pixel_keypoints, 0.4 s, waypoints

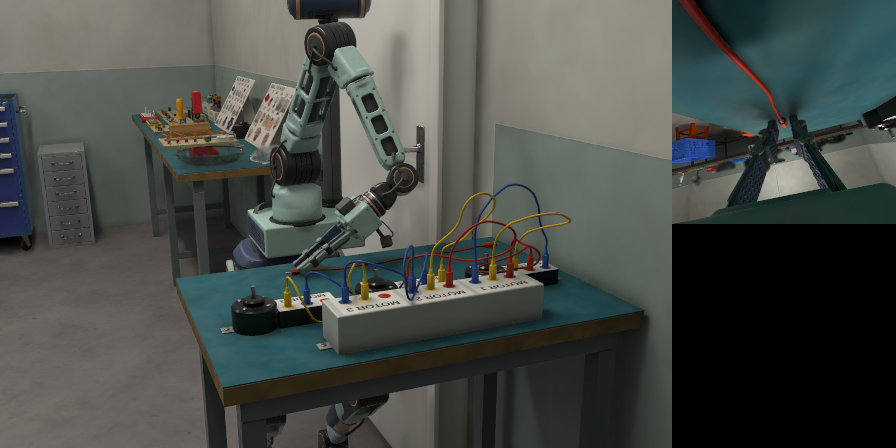R -66 86 1566, -75 65 -7, 30 24 -92, 22. Base. Camera 1333, -2 -96 -26

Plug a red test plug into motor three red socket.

R510504500467557494470560507 B500500500
